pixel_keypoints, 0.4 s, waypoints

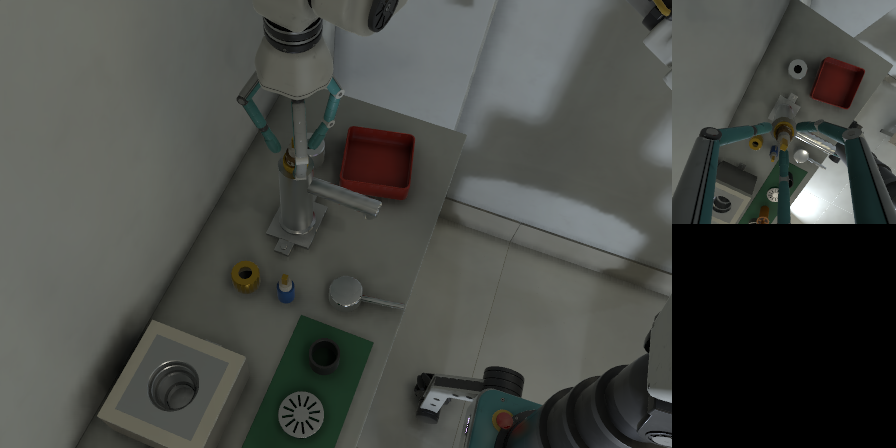R -52 -93 819, -4 50 86, 93 33 -15, 42, tips 0 -27 199, 24 14 199, -24 14 199. Base. Camera 840, 4 -50 -86

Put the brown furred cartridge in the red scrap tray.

R458298500443384498475401502t500510500i491494499m511494499 B500500500
